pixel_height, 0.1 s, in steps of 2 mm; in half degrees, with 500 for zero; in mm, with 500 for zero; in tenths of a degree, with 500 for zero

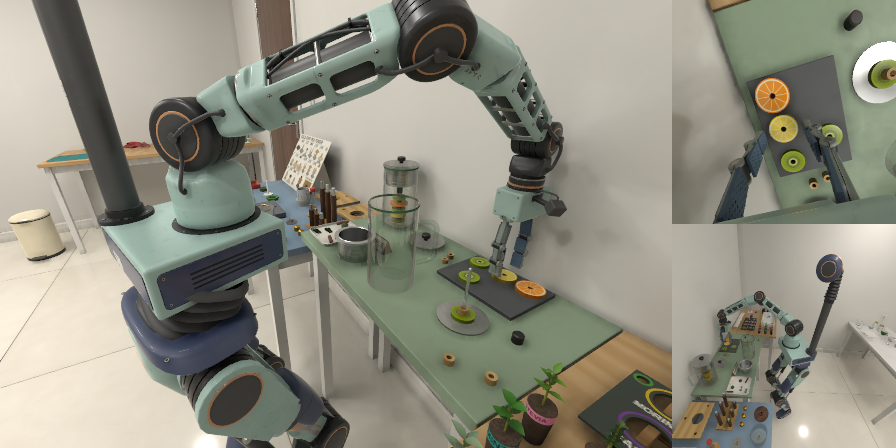R 386 374 600, 1 100 1, -90 1 -44, 62. Base. Camera 1205, -1 40 92, 100 3 0

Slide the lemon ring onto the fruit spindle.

R505267409500500500500
